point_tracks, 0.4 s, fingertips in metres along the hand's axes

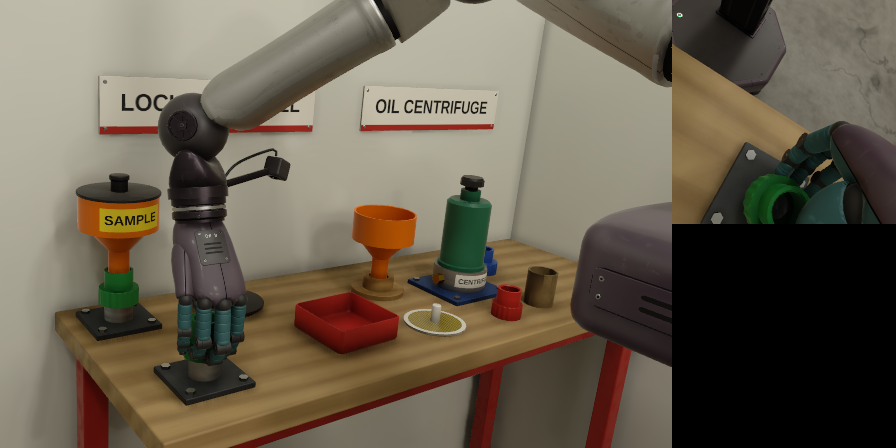R -148 126 807, -28 79 55, 46 61 -64, 42, tips 15 21 124, 21 78 125, 4 79 125, -12 71 122, -28 73 110. Base. Camera 408, 9 -96 -26
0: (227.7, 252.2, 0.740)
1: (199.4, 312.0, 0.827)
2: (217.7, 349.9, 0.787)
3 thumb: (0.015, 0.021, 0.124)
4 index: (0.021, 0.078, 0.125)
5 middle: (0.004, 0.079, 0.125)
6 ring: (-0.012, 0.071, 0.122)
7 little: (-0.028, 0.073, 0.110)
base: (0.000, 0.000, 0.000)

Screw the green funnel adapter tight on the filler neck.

0: (178.2, 250.4, 0.733)
1: (214.9, 318.5, 0.819)
2: (189.9, 345.4, 0.786)
3 thumb: (0.019, 0.058, 0.110)
4 index: (0.020, 0.053, 0.119)
5 middle: (0.005, 0.063, 0.121)
7 little: (-0.027, 0.072, 0.110)
